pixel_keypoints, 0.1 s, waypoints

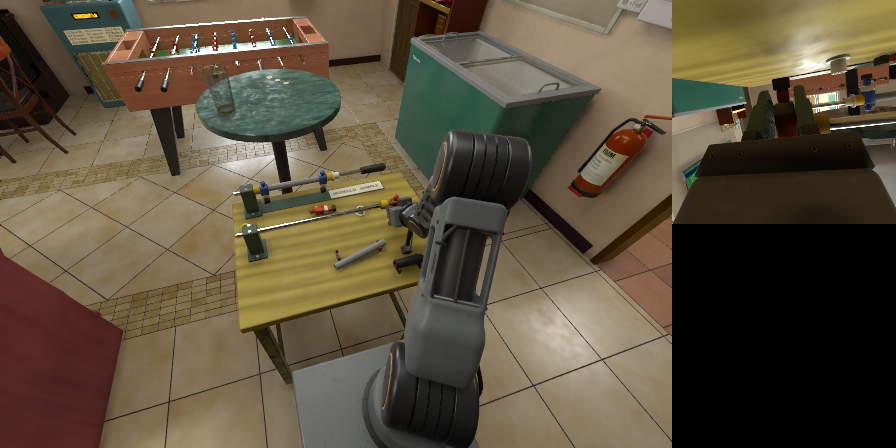R 185 -39 874, -21 -16 97, -97 19 -18, 26. Camera 692, 0 -66 -76

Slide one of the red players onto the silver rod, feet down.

R568491494553482492547483497
